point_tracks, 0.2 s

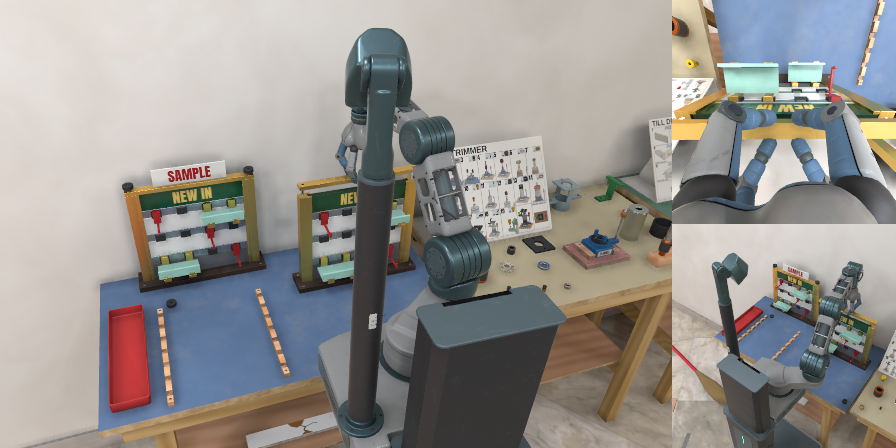R 66 -140 1558, -2 84 55, -90 -25 36, 36, tips 0 -27 156, 27 0 156, 0 28 156, -28 0 156. Base. Camera 1096, 2 -83 -55
0: (360.5, 133.3, 1.492)
1: (367.9, 175.2, 1.548)
2: (349.5, 170.7, 1.568)
3: (0.000, -0.027, 0.156)
4: (0.027, 0.000, 0.156)
5: (0.000, 0.028, 0.156)
6: (-0.028, 0.000, 0.156)
base: (0.000, 0.000, 0.000)

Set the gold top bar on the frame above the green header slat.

0: (360.4, 134.8, 1.494)
1: (365.4, 175.9, 1.553)
2: (351.8, 172.6, 1.568)
3: (0.000, -0.012, 0.148)
4: (0.002, -0.001, 0.143)
5: (0.000, 0.002, 0.142)
6: (-0.002, -0.001, 0.142)
